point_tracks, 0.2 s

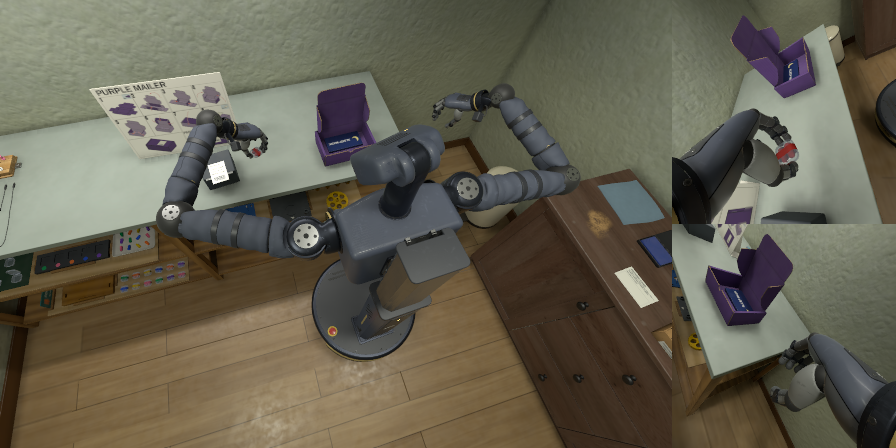R 396 -385 1130, -16 35 93, -79 -61 9, 37, tips 15 21 124, 21 73 126, 4 73 125, -13 73 121, -28 75 109. L -286 -261 1089, -2 44 90, -77 57 -30, 32, tips 16 -22 124, 24 -70 125, 7 -70 125, -10 -43 56, -22 -41 51. Base. Camera 1810, 2 -44 -90
0: (458.0, 96.4, 1.019)
1: (447.1, 124.4, 1.127)
2: (434.6, 115.6, 1.132)
3: (0.015, 0.021, 0.124)
4: (0.021, 0.073, 0.126)
5: (0.004, 0.073, 0.125)
6: (-0.013, 0.073, 0.121)
7: (-0.028, 0.075, 0.109)
10: (247.8, 126.5, 0.982)
11: (249.4, 154.2, 1.081)
12: (261.7, 147.1, 1.097)
13: (0.016, -0.022, 0.124)
14: (0.024, -0.070, 0.125)
15: (0.007, -0.070, 0.125)
16: (-0.010, -0.043, 0.056)
17: (-0.022, -0.041, 0.051)
base: (0.000, 0.000, 0.000)

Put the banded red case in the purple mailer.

0: (457.9, 96.4, 1.019)
1: (447.0, 124.3, 1.127)
2: (434.6, 115.6, 1.132)
10: (264.3, 125.1, 0.988)
11: (266.0, 151.6, 1.091)
12: (275.0, 147.0, 1.101)
13: (0.017, -0.037, 0.121)
14: (0.023, -0.062, 0.124)
15: (0.006, -0.062, 0.123)
16: (-0.010, -0.042, 0.056)
17: (-0.021, -0.041, 0.052)
